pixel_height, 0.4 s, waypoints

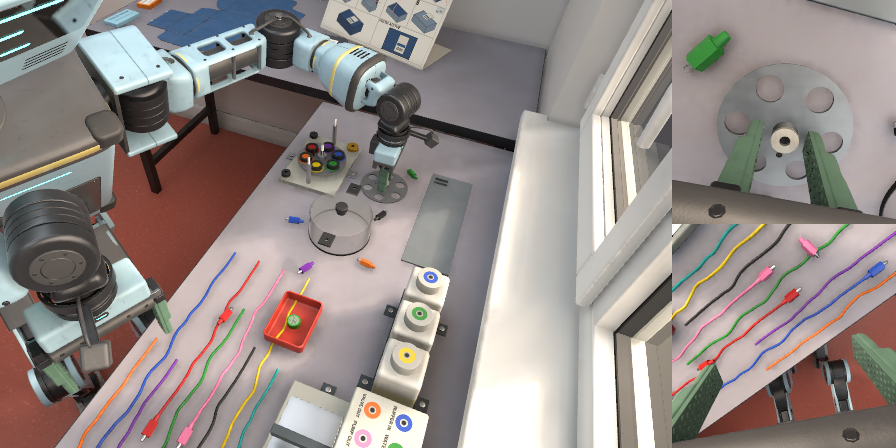R -237 533 270, 0 100 0, -74 0 -67, 110. L 158 712 814, 0 100 0, -36 0 -93, 35. Base. Camera 732, 4 73 68, 100 -6 0

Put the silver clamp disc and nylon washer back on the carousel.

R118350199 L384180018500500500465 B500500500
